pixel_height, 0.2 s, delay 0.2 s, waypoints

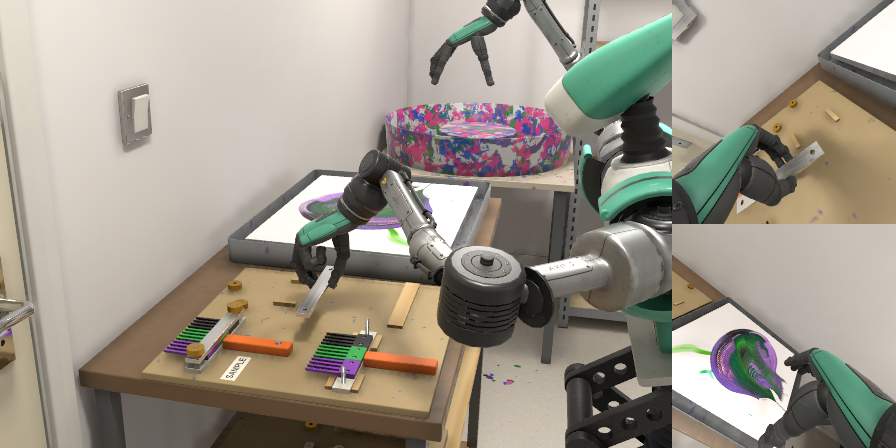R 270 244 1681, 0 100 0, -96 0 26, 96, tips 15 -12 123, 21 106 124, 4 106 125, -13 107 122, -28 104 102. L -25 502 1194, -1 100 0, 96 1 -26, 17, tips 15 -30 124, 23 -61 126, 6 -61 125, -10 -41 57, -21 -40 52. Base. Camera 577, 0 32 95, 100 0 0

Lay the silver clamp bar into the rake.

R461079333500500500500 L344300076500499499485t502480494i499510497m500509496r500499499l501501500 B500500500
